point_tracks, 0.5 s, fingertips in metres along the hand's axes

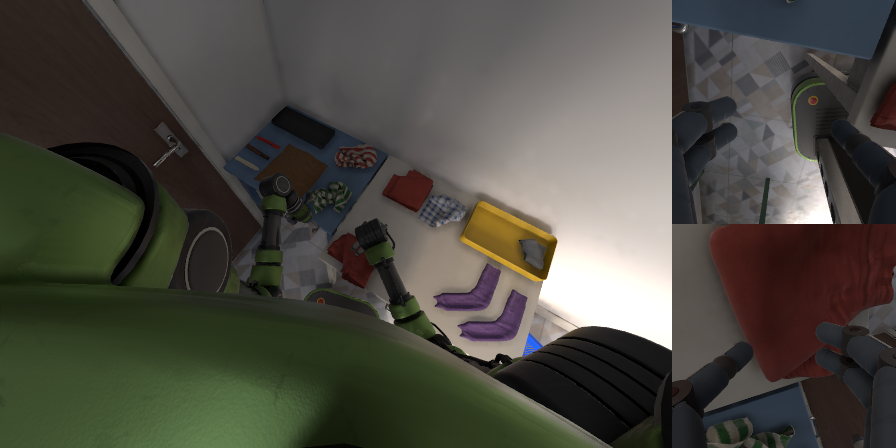R 99 79 866, -21 41 88, -66 60 -44, 50, tips 0 -34 146, 12 33 146, -12 33 147. L -126 5 879, -2 38 92, 88 44 -17, 75, tips 0 47 146, 12 -45 146, -12 -45 147. Base. Camera 1670, 0 -39 -92
0: (371.8, 231.7, 0.760)
1: (366.1, 237.8, 0.881)
2: (355.1, 249.4, 0.850)
3 thumb: (0.000, -0.034, 0.146)
4 index: (0.012, 0.033, 0.146)
5 middle: (-0.012, 0.033, 0.147)
10: (298.7, 210.9, 0.768)
11: (313.2, 229.6, 0.870)
12: (292.5, 218.8, 0.887)
13 thumb: (0.000, 0.047, 0.146)
14 index: (0.012, -0.045, 0.146)
15 middle: (-0.012, -0.045, 0.147)
base: (0.000, 0.000, 0.000)

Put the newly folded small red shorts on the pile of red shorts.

0: (369.1, 227.3, 0.767)
1: (367.2, 235.0, 0.887)
2: (358.4, 248.5, 0.857)
10: (298.7, 210.9, 0.768)
11: (313.3, 229.7, 0.870)
12: (292.5, 218.8, 0.887)
15 middle: (-0.012, -0.046, 0.147)
